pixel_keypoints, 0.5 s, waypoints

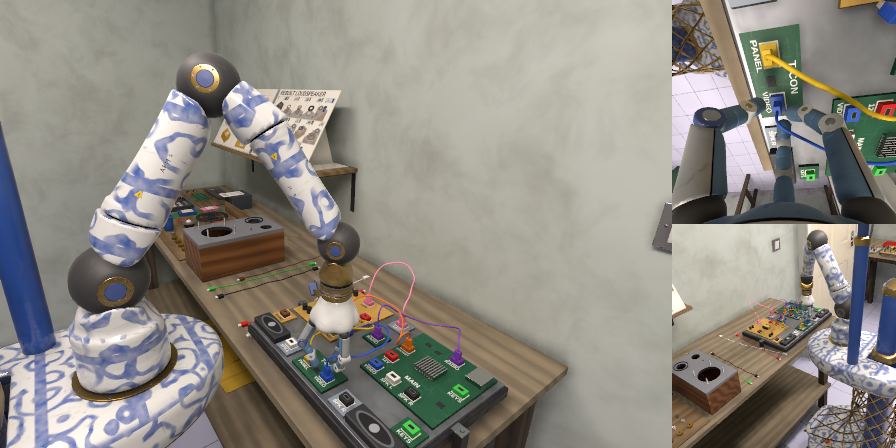R -8 269 743, -5 94 34, 100 5 0, 21, tips 0 -32 147, 10 6 147, -10 6 147. Base. Camera 588, 2 -94 -33

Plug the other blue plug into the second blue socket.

R497626495484701503506707489t500500500i501501500m500500500
